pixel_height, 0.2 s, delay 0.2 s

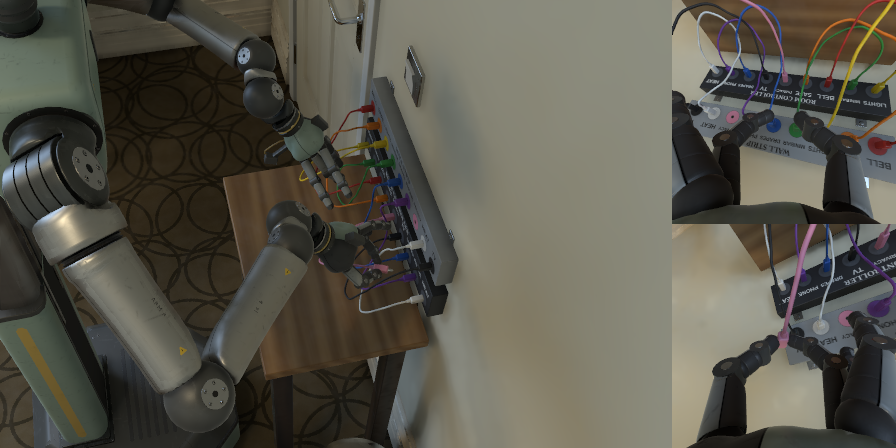R 123 1290 815, 68 73 11, 3 -18 98, 7, tips 0 -14 144, 23 77 145, 0 11 146, -23 77 146. L 54 1308 1061, 63 77 -9, -7 18 98, 22, tips 0 21 145, 23 -103 129, 0 -19 147, -23 -103 129. Base. Camera 1551, 3 82 58, 100 -4 0

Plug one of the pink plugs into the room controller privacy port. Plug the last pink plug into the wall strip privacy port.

R378244266499472505493t500517492i500500500m500476488r500501499 L324143270504479494501t500501500i500500500m500499500r500500500 B500500500
